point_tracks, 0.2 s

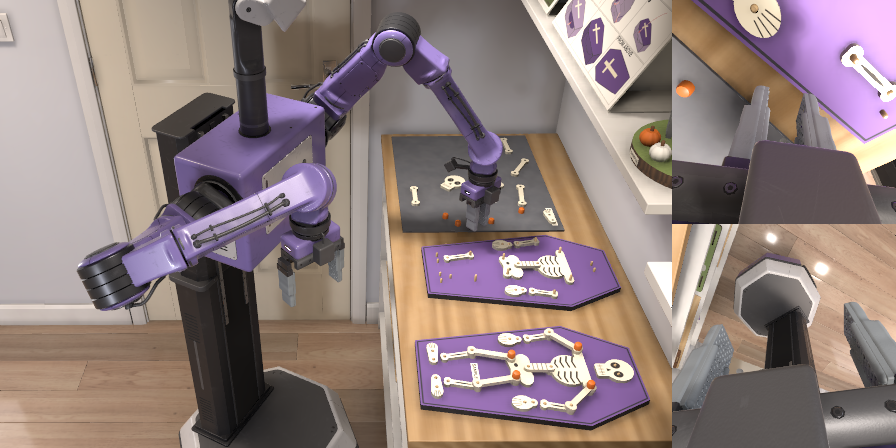R -42 109 1312, 1 81 59, -78 38 -50, 94. L 350 -5 1821, 2 81 58, -77 38 -51, 26. Base. Camera 1146, -1 -81 -59
0: (309.5, 230.1, 1.242)
1: (336.4, 270.9, 1.341)
2: (285.8, 297.7, 1.283)
10: (480.7, 180.0, 1.751)
11: (469.7, 224.5, 1.810)
12: (482.2, 217.5, 1.833)
base: (0.000, 0.000, 0.000)

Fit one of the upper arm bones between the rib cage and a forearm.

0: (309.6, 229.9, 1.242)
1: (336.4, 270.8, 1.341)
2: (285.9, 297.5, 1.284)
10: (460.1, 166.2, 1.805)
11: (448.6, 208.7, 1.867)
12: (463.5, 203.9, 1.884)
